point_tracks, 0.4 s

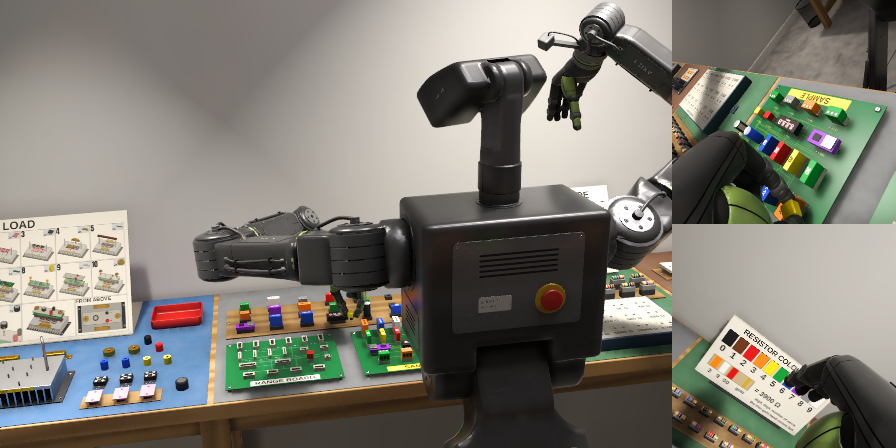R 477 -217 1502, 4 95 31, -13 -30 94, 96, tips 15 -12 123, 21 106 124, 4 106 125, -13 107 122, -28 104 102. L 34 193 1589, 8 94 32, -94 -3 34, 2, tips 15 -34 124, 16 -58 125, 7 -45 62, -10 -43 56, -22 -42 51. Base. Camera 753, -5 -95 -31
0: (566.8, 60.1, 1.465)
1: (575.9, 123.5, 1.447)
2: (551.9, 114.3, 1.557)
3: (0.015, -0.012, 0.123)
4: (0.021, 0.106, 0.124)
5: (0.004, 0.106, 0.125)
6: (-0.013, 0.107, 0.122)
7: (-0.028, 0.104, 0.102)
10: (346.1, 260.0, 1.551)
11: (345.8, 310.1, 1.593)
12: (355.2, 310.8, 1.585)
13: (0.015, -0.034, 0.124)
14: (0.016, -0.058, 0.125)
15: (0.007, -0.045, 0.062)
16: (-0.010, -0.043, 0.056)
17: (-0.022, -0.042, 0.051)
base: (0.000, 0.000, 0.000)

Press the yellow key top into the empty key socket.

0: (566.7, 60.1, 1.465)
1: (575.9, 123.5, 1.447)
2: (551.9, 114.3, 1.556)
10: (332.0, 269.5, 1.505)
11: (333.3, 320.7, 1.547)
12: (338.4, 323.7, 1.531)
13: (0.017, -0.050, 0.118)
14: (0.019, -0.042, 0.119)
15: (0.007, -0.045, 0.063)
16: (-0.011, -0.043, 0.056)
